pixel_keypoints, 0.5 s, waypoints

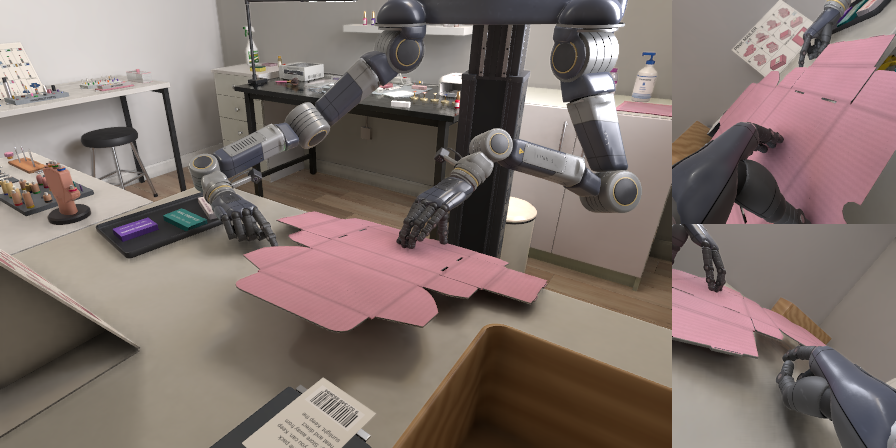R -163 54 947, 33 94 -3, 47 -19 -86, 0, tips 32 78 94, 29 110 121, 6 40 64, -10 37 59, -22 38 55. L 181 32 943, -18 96 23, 82 2 57, 96, tips 15 12 123, 21 -106 124, 4 -108 125, -13 -107 122, -28 -104 102. Base. Camera 1242, -2 -89 -45

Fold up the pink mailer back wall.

R402456500419538500423537500t500500500i500500500m500499500r500500501l500500500 L601440509604527502566522501t500500500i500500500m500502500 B500500500
